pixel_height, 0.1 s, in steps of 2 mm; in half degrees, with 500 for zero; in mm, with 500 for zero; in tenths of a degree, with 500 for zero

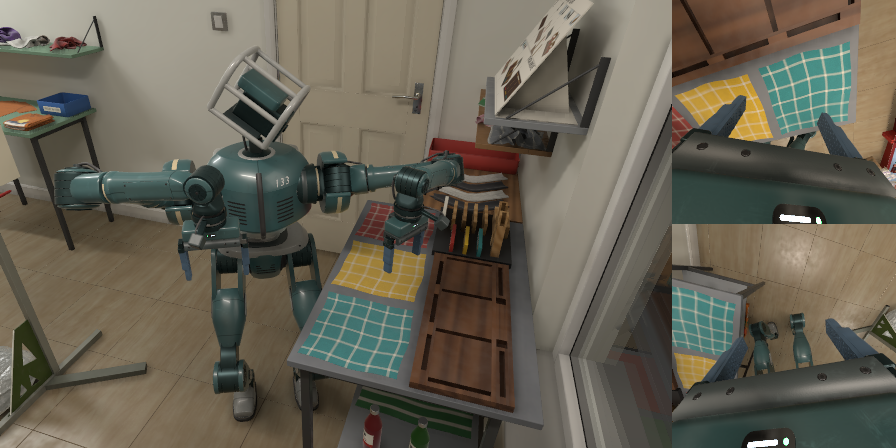R -246 606 785, 0 100 0, -98 0 -18, 110. L 176 654 908, 0 100 0, -72 0 -69, 100. Base. Camera 1629, 1 52 85, 100 -2 0

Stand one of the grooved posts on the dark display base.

R217270512 L409254487500481500496 B500500500
